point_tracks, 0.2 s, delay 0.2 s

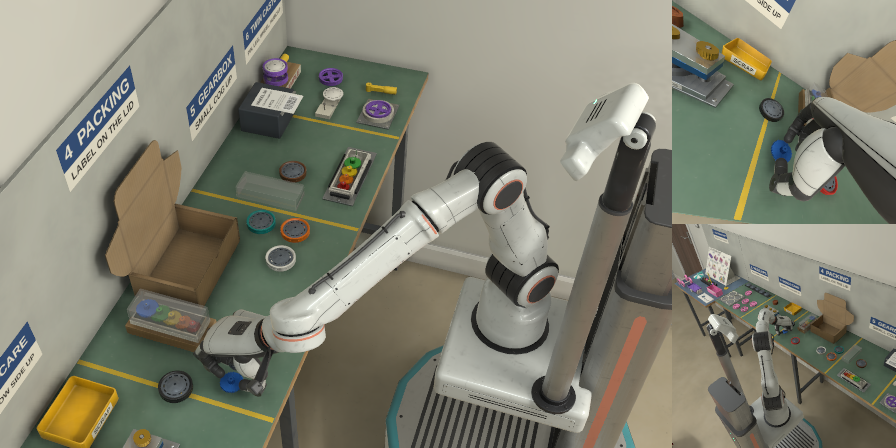R -200 304 1603, -4 68 73, -87 -38 31, 19, tips 23 38 155, 24 94 157, 9 62 96, -14 57 86, -30 57 77. Base. Camera 1380, -1 -69 -72
0: (228.1, 344.9, 1.515)
1: (240.0, 384.9, 1.597)
2: (223.4, 376.1, 1.609)
3: (0.023, 0.038, 0.155)
4: (0.024, 0.094, 0.157)
5: (0.009, 0.062, 0.096)
6: (-0.014, 0.057, 0.086)
7: (-0.030, 0.057, 0.077)
base: (0.000, 0.000, 0.000)

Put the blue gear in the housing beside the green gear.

0: (248.8, 301.0, 1.562)
1: (256.8, 340.5, 1.646)
2: (246.5, 335.6, 1.654)
3: (0.025, 0.049, 0.151)
4: (0.025, 0.083, 0.153)
5: (0.009, 0.062, 0.091)
6: (-0.014, 0.058, 0.081)
7: (-0.030, 0.059, 0.074)
